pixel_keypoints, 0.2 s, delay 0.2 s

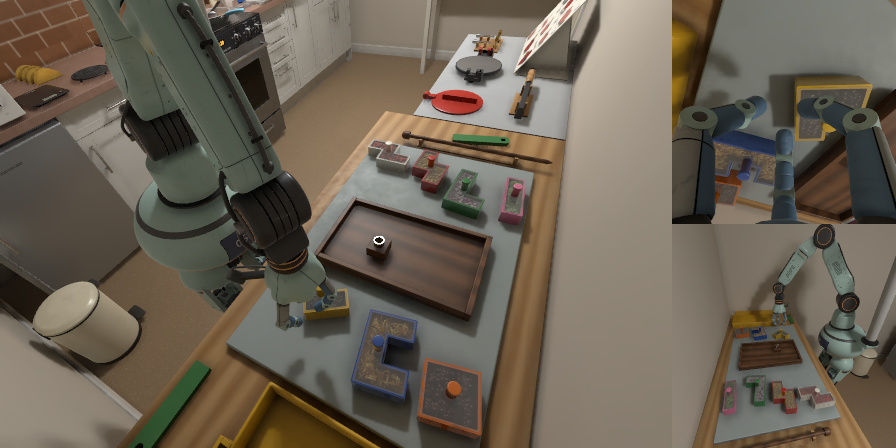R -55 149 566, 9 67 74, 46 -69 56, 32, tips 0 -27 146, 19 12 146, -19 11 146. Base. Camera 609, -10 -67 -74

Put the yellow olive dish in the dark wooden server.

R469529559471605549486570552t500501500i503502501m497502501 B500500500
